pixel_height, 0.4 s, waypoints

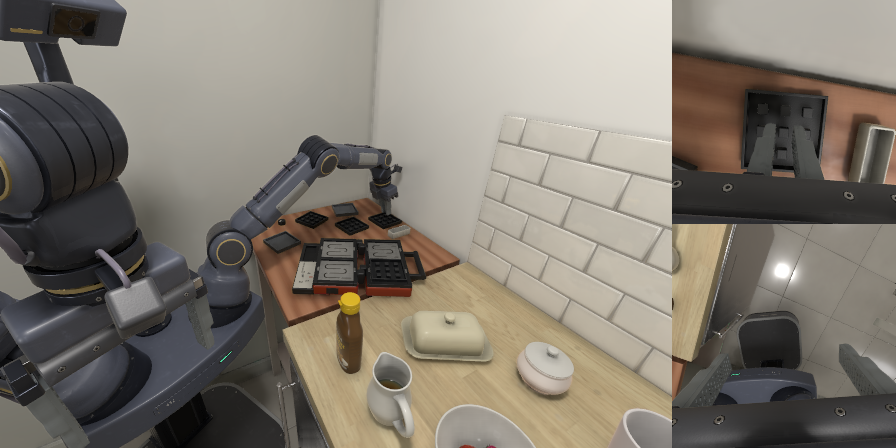R -181 269 185, 0 100 0, -57 0 -82, 110. L 200 519 1073, 21 97 12, 53 -1 -85, 16. Base. Camera 568, 0 48 88, 100 0 0

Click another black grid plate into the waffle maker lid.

R148376300500500500500 L385216022501500500500 B500500500
